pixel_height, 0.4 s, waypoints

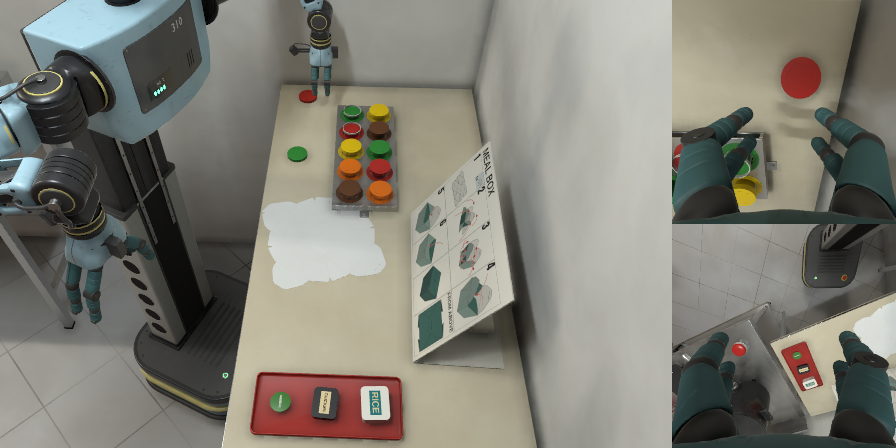R -351 761 526, 0 100 0, 44 0 90, 112, tips 19 -66 131, 19 66 131, -19 66 131, -19 -66 131. L -40 1060 1450, 1 100 0, 4 0 100, 64, tips 19 40 131, 19 -40 131, -19 -40 132, -19 40 131. Base. Camera 1134, 0 76 64, 100 0 0

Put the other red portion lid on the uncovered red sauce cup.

R113278373 L306085048500500500501t500500500i500499500m500500500r500501500 B500500500
